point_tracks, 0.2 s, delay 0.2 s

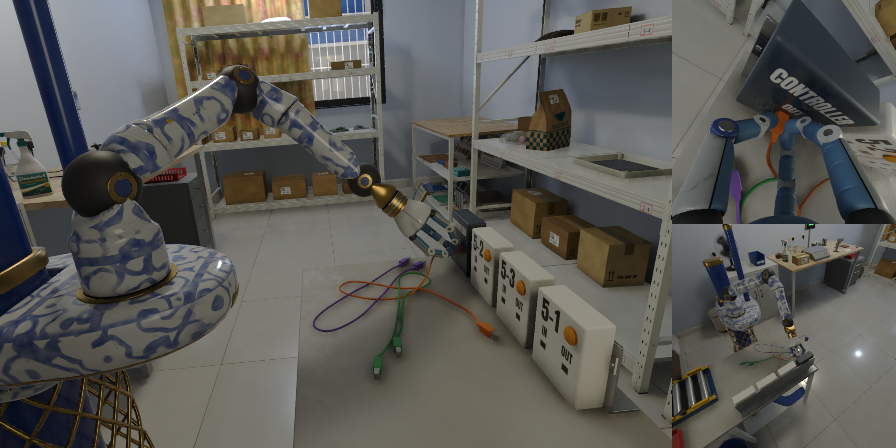R 261 53 929, 79 60 10, 1 15 -99, 7, tips 0 -16 145, 3 7 145, -6 8 143. Base. Camera 1224, -8 -94 -32
0: (408.9, 214.7, 0.917)
1: (448.2, 245.2, 0.942)
2: (451.5, 247.7, 0.916)
3: (0.000, -0.016, 0.145)
4: (0.003, 0.007, 0.145)
5: (-0.006, 0.008, 0.143)
base: (0.000, 0.000, 0.000)

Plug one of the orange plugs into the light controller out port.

0: (410.1, 214.9, 0.917)
1: (448.0, 243.9, 0.954)
2: (454.6, 248.9, 0.902)
3: (0.000, 0.014, 0.125)
4: (-0.029, -0.016, 0.109)
5: (0.023, -0.014, 0.114)
